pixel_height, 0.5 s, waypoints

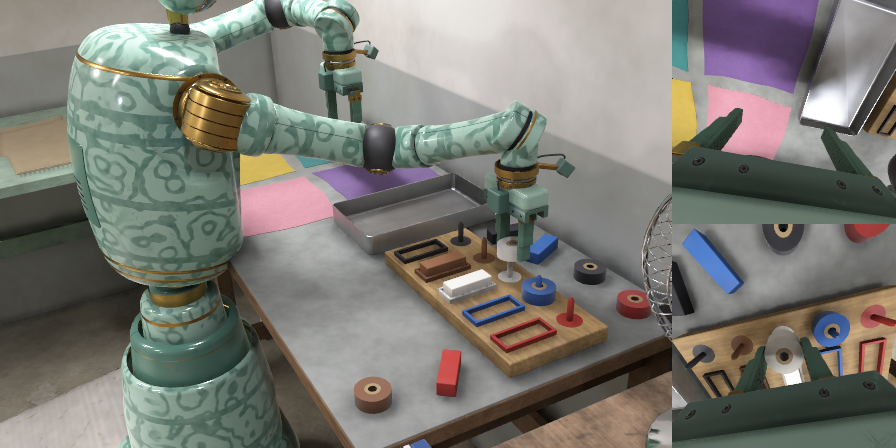R 256 599 1050, 0 100 -1, 41 -1 -91, 46. L -20 489 1446, 0 100 0, 41 0 -91, 110. Base. Camera 689, -3 45 89, 100 8 0

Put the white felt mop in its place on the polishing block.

R511260062500500500495 L343120200
